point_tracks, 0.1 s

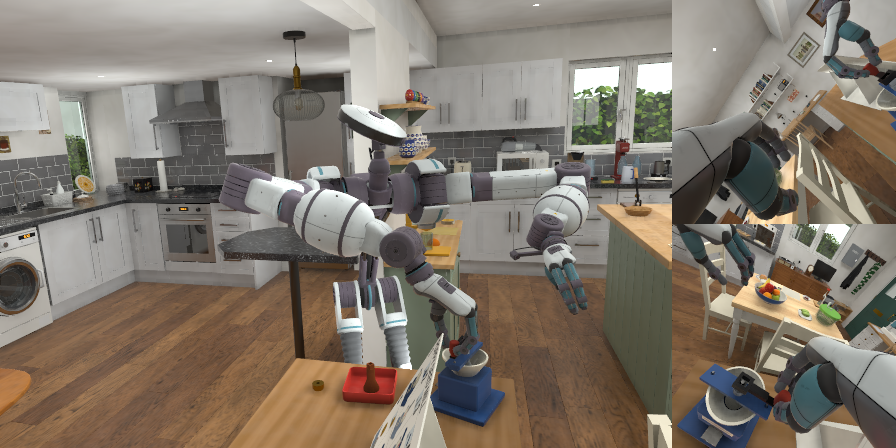R 266 269 1097, 6 95 31, 83 12 -54, 12, tips 22 41 153, 34 74 154, 9 72 154. L 579 196 1177, 22 90 -37, 31 29 90, 45, tips 22 -25 153, 34 -91 154, 9 -91 155. Base. Camera 691, -5 -98 -20
0: (453.4, 294.0, 1.061)
1: (445.8, 340.2, 1.106)
2: (459.2, 343.8, 1.089)
3: (0.022, 0.041, 0.153)
4: (0.034, 0.074, 0.154)
5: (0.009, 0.072, 0.154)
10: (554.1, 257.8, 1.221)
11: (571.7, 305.6, 1.206)
12: (575.3, 301.7, 1.148)
13: (0.022, -0.025, 0.153)
14: (0.034, -0.091, 0.154)
15: (0.009, -0.091, 0.155)
base: (0.000, 0.000, 0.000)

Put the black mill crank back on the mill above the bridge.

0: (452.0, 294.0, 1.063)
1: (446.9, 340.8, 1.106)
2: (455.4, 343.0, 1.095)
3: (0.023, 0.055, 0.149)
4: (0.033, 0.068, 0.152)
5: (0.009, 0.065, 0.151)
10: (553.9, 257.8, 1.221)
11: (571.4, 305.6, 1.207)
12: (575.0, 301.7, 1.147)
